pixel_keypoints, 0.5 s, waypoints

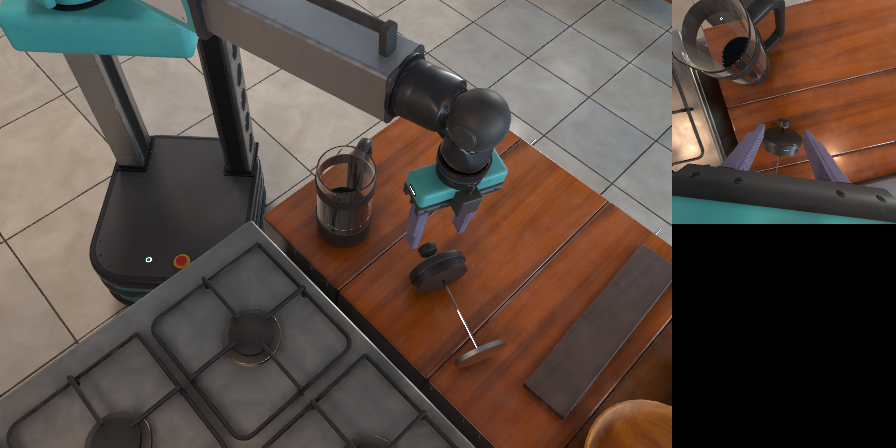R 158 11 897, -3 49 87, 93 -30 20, 70. Camera 849, 2 -52 -85

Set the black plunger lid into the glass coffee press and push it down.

R604488581565552574614528573
